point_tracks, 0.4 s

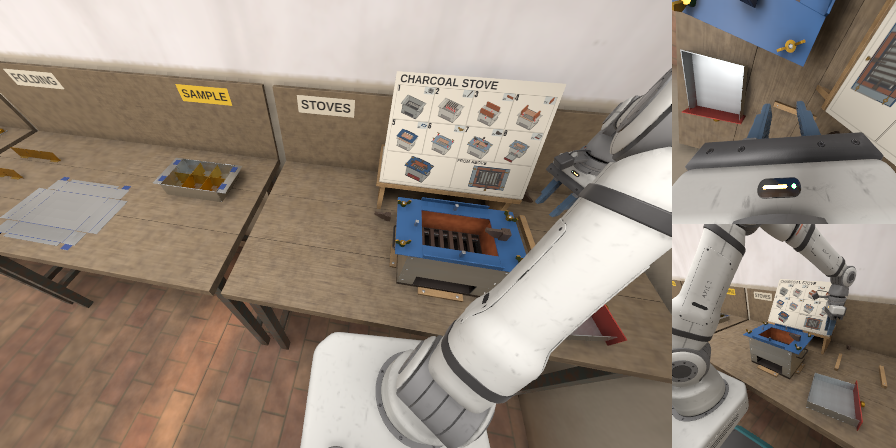R 533 -46 633, -5 63 78, -28 -76 59, 36. Base. Camera 674, 0 -62 -78
0: (587.8, 165.9, 0.539)
1: (557.1, 212.6, 0.616)
2: (539.7, 196.7, 0.649)
base: (0.000, 0.000, 0.000)

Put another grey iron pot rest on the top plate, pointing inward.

0: (587.7, 164.8, 0.603)
1: (565.4, 203.5, 0.688)
2: (544.2, 192.5, 0.714)
